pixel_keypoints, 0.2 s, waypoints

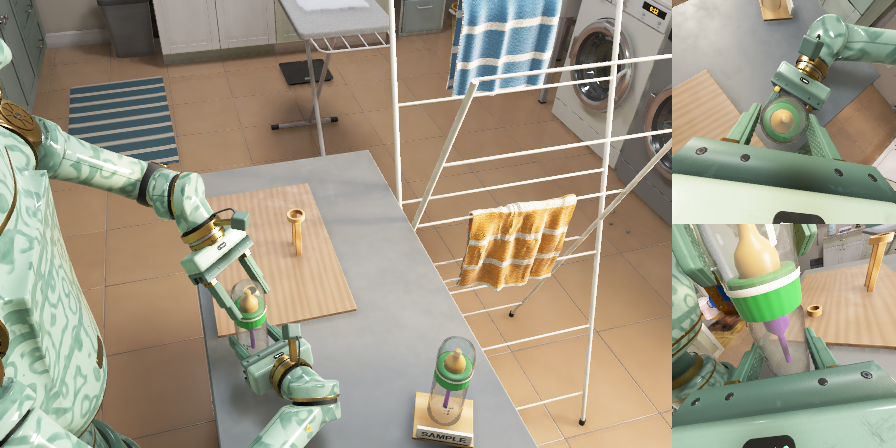R -154 201 1077, -58 -35 73, 81 -37 46, 55. L -148 128 1009, 49 83 26, -56 53 -64, 62. Base. Camera 899, 1 -76 -65

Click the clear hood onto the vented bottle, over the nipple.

R449718500389685495439646506 L374524499391640493430584507 B500500500
